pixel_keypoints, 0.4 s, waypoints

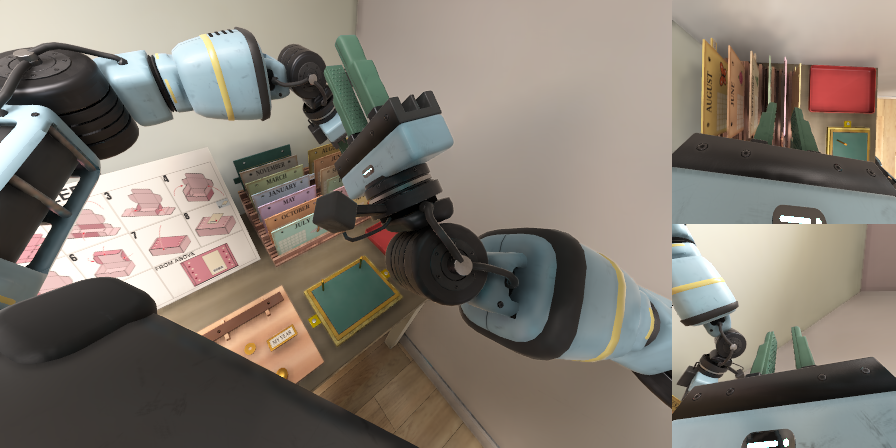R 7 -155 220, -40 -91 2, 36 -18 -91, 22. L 28 -176 556, 42 42 81, 40 71 -57, 22. Base. Head 22 47. Camera 515, 0 -68 -73

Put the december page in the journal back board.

R549604739520473767529461803 L485352576510408572502396567 B500500500 E499500
